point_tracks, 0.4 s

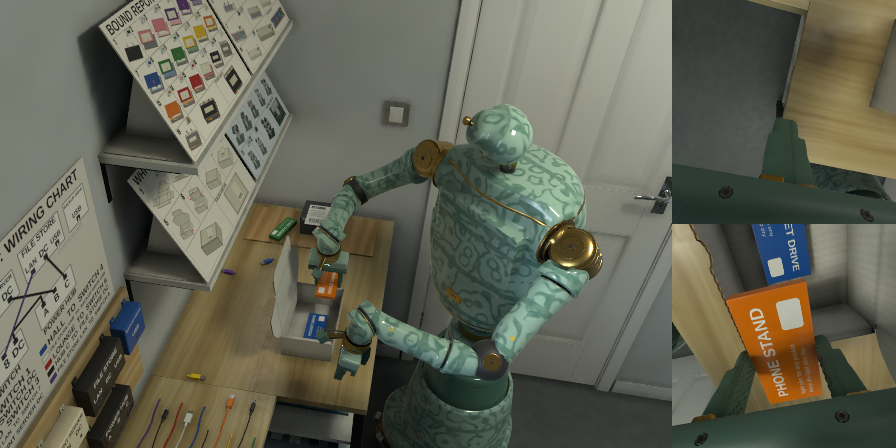R -23 172 1843, -2 69 72, -99 -13 9, 57. L 8 377 1545, -30 74 60, 16 -58 80, 0. Base. Camera 1375, 5 -79 -61
0: (327.7, 254.2, 1.756)
1: (340.0, 282.2, 1.839)
2: (314.5, 278.7, 1.846)
10: (353.2, 343.4, 1.473)
11: (338.7, 370.1, 1.553)
12: (337.5, 376.3, 1.537)
base: (0.000, 0.000, 0.000)

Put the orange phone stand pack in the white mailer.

0: (317.4, 276.1, 1.695)
1: (328.8, 304.3, 1.778)
2: (305.6, 301.0, 1.784)
10: (353.3, 343.5, 1.473)
11: (338.9, 370.1, 1.554)
12: (337.6, 376.3, 1.538)
base: (0.000, 0.000, 0.001)
